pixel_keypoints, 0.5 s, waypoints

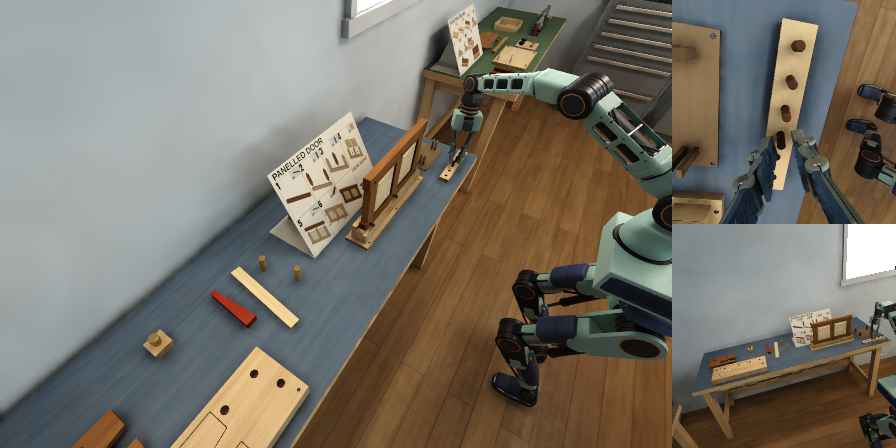R 477 -262 1288, -3 79 61, 99 13 -12, 21. Base. Camera 835, 1 -67 -74

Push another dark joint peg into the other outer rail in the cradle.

R626359503613401503623403504 B500500500
